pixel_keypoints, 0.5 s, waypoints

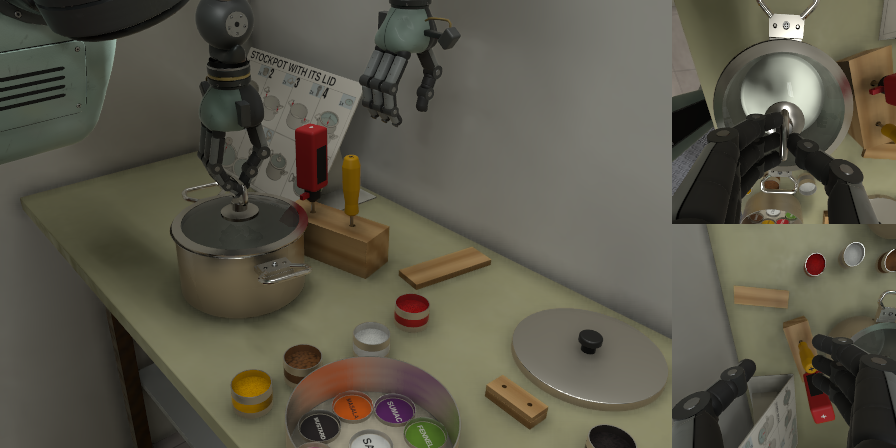R 103 -178 967, 0 88 47, -77 29 -56, 58, tips 0 -39 145, 23 37 146, 0 37 146, -23 37 146. L -149 -68 965, 0 87 48, 87 -23 43, 2, tips 0 11 145, 23 -10 147, 0 -9 147, -23 -8 145. Base. Camera 588, 0 -88 -47

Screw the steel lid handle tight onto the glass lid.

R570201499584315499547331499t500500500i500500500m500500500r500500500 L393316498406429497394433499t500469480i500519492m500518492r500516493 B500500500
